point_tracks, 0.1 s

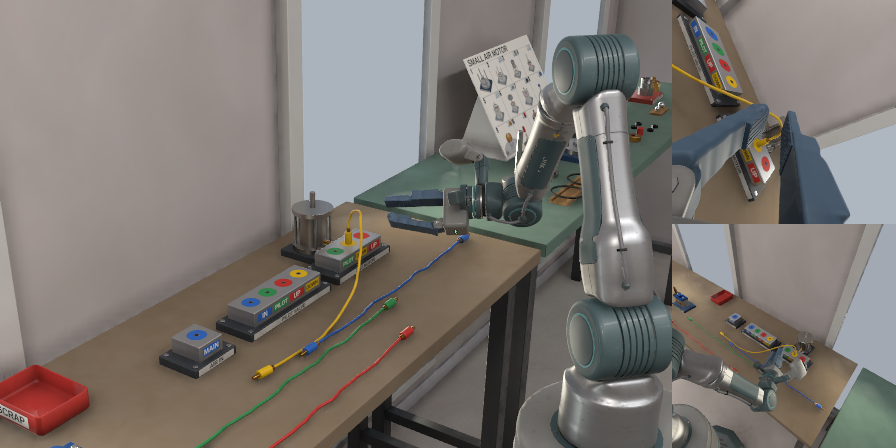R 108 -37 1759, -98 2 21, 6 -92 39, 21. Camera 1664, 0 -92 -39
0: (452.8, 202.0, 1.734)
1: (390.1, 213.2, 1.751)
2: (390.9, 194.1, 1.767)

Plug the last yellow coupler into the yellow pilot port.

0: (448.0, 192.3, 1.721)
1: (387.5, 215.7, 1.725)
2: (383.3, 189.2, 1.732)
